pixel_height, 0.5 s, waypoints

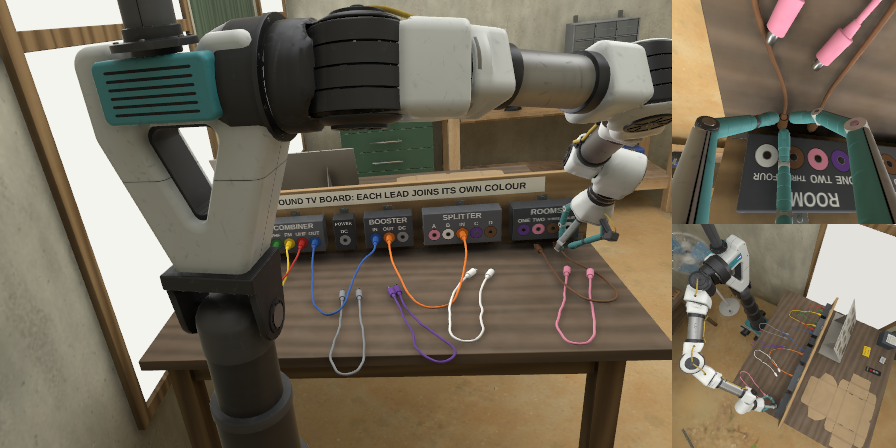R 497 583 1082, -7 82 57, -91 -29 31, 15, tips 0 -14 199, 12 7 199, -12 7 199. Base. Camera 616, -5 40 92, 99 11 0

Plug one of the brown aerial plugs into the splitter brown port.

R564250012500500500489t500505500i495497500m506496500 B500500500
